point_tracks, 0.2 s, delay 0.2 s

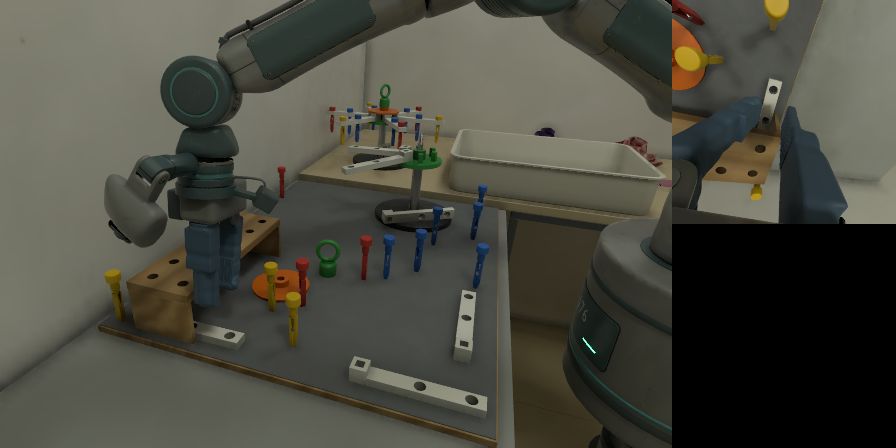R -163 91 551, -6 96 29, -30 26 -92, 29. Base. Camera 409, 3 -91 -41
0: (206.0, 203.0, 0.516)
1: (218.6, 286.1, 0.573)
2: (196.8, 301.7, 0.528)
base: (0.000, 0.000, 0.000)

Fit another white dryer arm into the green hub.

0: (208.4, 235.3, 0.535)
1: (220.2, 312.8, 0.592)
2: (199.5, 330.1, 0.546)
